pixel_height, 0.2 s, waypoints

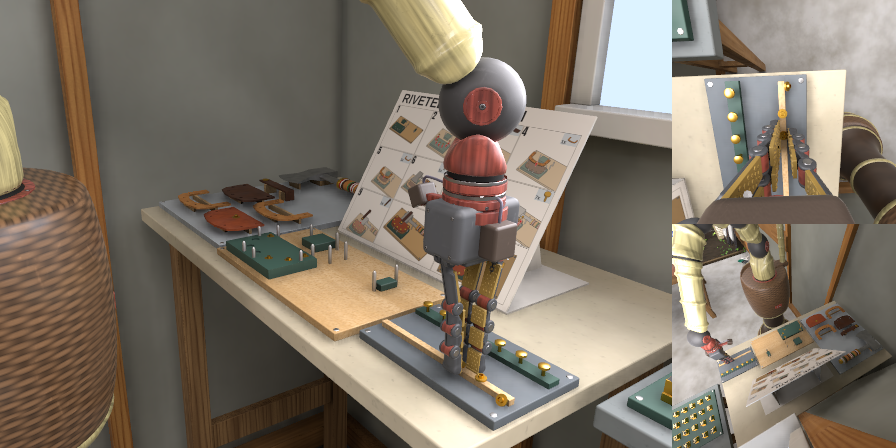R 140 346 586, 0 100 0, -83 0 -56, 10. Base. Camera 371, 0 32 95, 100 0 0

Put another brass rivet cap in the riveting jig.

R459341039500500500497
